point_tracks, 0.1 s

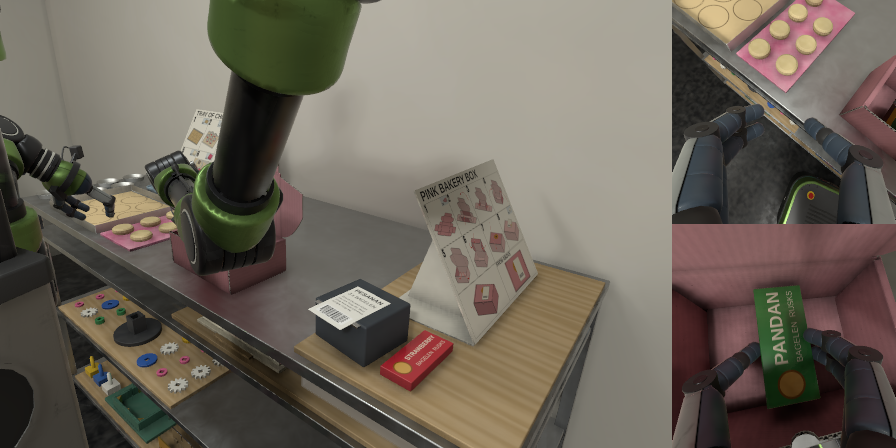R -258 48 1009, 47 67 57, 69 12 -71, 49, tips 0 -33 145, 12 29 147, -12 36 147. L -529 -28 957, 4 52 85, 100 4 -7, 44, tips 0 31 145, 12 -30 146, -12 -29 146. Base. Camera 463, 2 -94 -35
0: (189.5, 207.7, 0.940)
1: (216.2, 241.4, 1.033)
2: (231.4, 246.1, 0.984)
3: (0.000, -0.033, 0.145)
4: (0.012, 0.029, 0.147)
5: (-0.012, 0.036, 0.147)
10: (63.0, 176.9, 0.855)
11: (108.0, 211.0, 0.955)
12: (80.3, 209.8, 0.959)
13: (0.000, 0.031, 0.145)
14: (0.012, -0.030, 0.146)
15: (-0.012, -0.029, 0.146)
base: (0.000, 0.000, 0.000)

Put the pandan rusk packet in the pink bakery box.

0: (189.6, 208.2, 0.941)
1: (215.9, 241.7, 1.036)
2: (231.9, 246.6, 0.983)
3: (0.000, -0.036, 0.145)
4: (0.012, 0.032, 0.147)
5: (-0.012, 0.039, 0.147)
10: (63.0, 176.9, 0.855)
11: (108.2, 211.0, 0.955)
12: (80.1, 209.8, 0.960)
13: (0.000, 0.032, 0.145)
14: (0.012, -0.030, 0.147)
15: (-0.012, -0.030, 0.146)
